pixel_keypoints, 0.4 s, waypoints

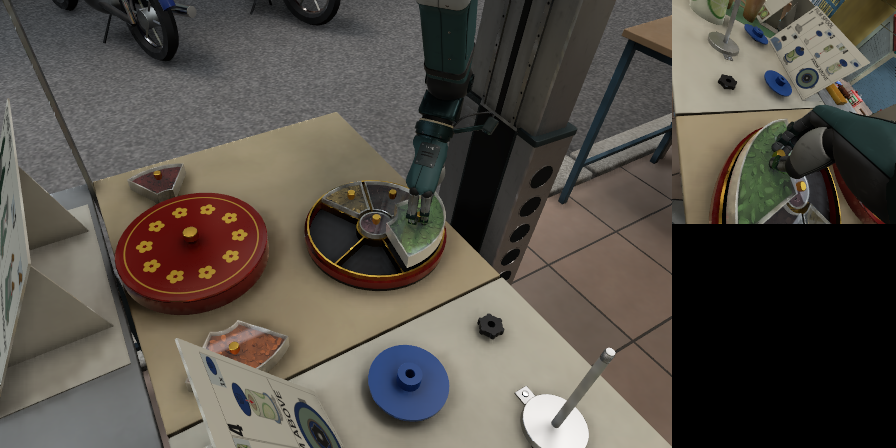R 155 -18 883, 1 71 70, -44 63 -63, 7, tips 15 35 125, 24 56 125, 7 58 125. Base. Camera 701, 1 -71 -70

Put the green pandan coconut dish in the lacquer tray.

R592405505585480501582489506t501514495i499494498m499491496
